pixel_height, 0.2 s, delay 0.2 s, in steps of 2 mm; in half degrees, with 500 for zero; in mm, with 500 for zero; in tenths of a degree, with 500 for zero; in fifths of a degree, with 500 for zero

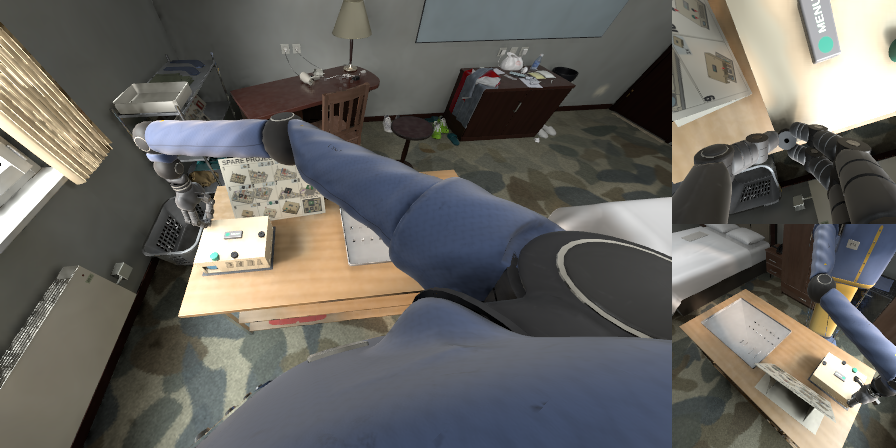R -530 726 573, 0 100 0, -28 0 -96, 11, tips 0 -17 176, 15 16 177, -15 16 177. Base. Head -26 53. Camera 1649, 0 80 60, 100 0 0

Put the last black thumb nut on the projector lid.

R206218461500590500489t500521490i500482492m500482492
